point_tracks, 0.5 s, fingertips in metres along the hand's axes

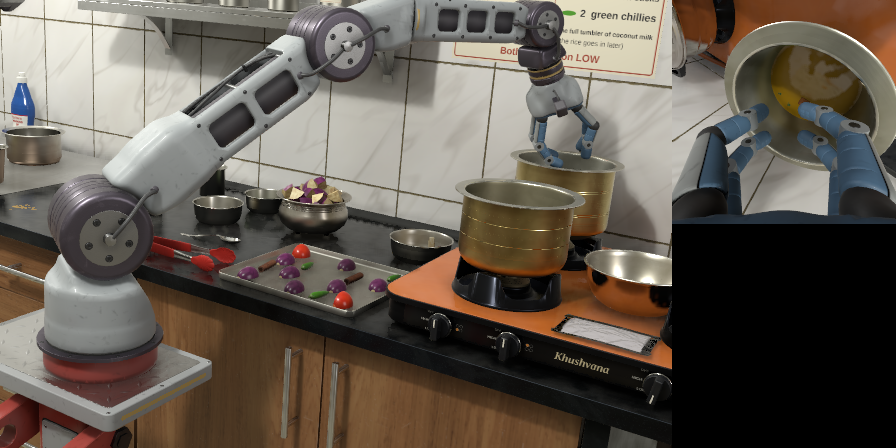R 420 -129 1500, 36 82 44, -93 31 19, 32, tips 18 -24 146, 18 24 147, -18 24 146, -18 -24 146. Camera 509, 6 -96 -27
0: (551.4, 92.2, 1.447)
1: (581.9, 146.6, 1.495)
2: (553.7, 156.0, 1.505)
3 thumb: (0.018, -0.024, 0.146)
4 index: (0.018, 0.024, 0.147)
5 middle: (-0.018, 0.024, 0.146)
6 ring: (-0.018, -0.024, 0.146)

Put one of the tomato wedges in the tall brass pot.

0: (505.9, 66.8, 1.403)
1: (531.5, 131.7, 1.436)
2: (504.9, 136.8, 1.447)
3 thumb: (0.018, -0.021, 0.146)
4 index: (0.018, 0.019, 0.145)
5 middle: (-0.018, 0.019, 0.145)
6 ring: (-0.018, -0.020, 0.145)
